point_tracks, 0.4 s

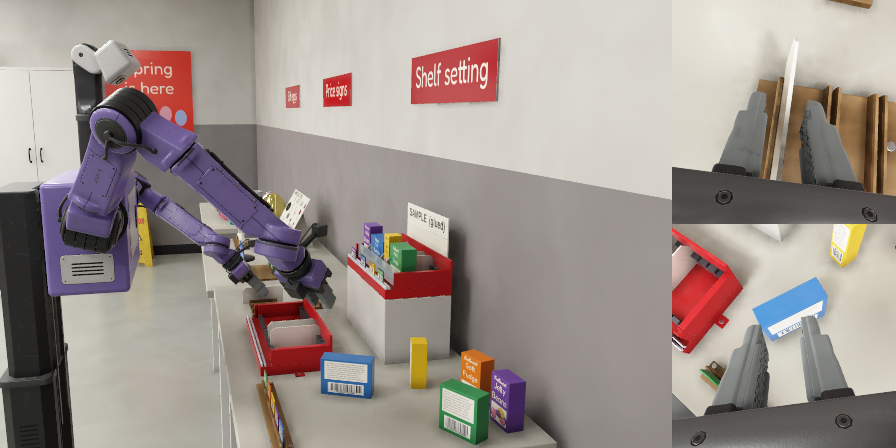R -29 154 1286, 37 59 72, 85 9 -52, 28. L -240 216 2047, 67 69 29, 23 17 -96, 28. Base. Camera 628, 0 -98 -18
0: (296.9, 266.6, 1.200)
1: (311.4, 296.2, 1.299)
2: (330.8, 299.8, 1.274)
10: (235.7, 264.3, 2.013)
11: (262.6, 290.9, 2.024)
12: (260.9, 286.8, 2.070)
base: (0.000, 0.000, 0.000)

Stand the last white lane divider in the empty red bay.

0: (297.0, 266.6, 1.200)
1: (311.5, 296.2, 1.299)
2: (330.9, 299.8, 1.274)
10: (236.8, 266.6, 2.015)
11: (263.4, 293.5, 2.026)
12: (261.6, 289.4, 2.072)
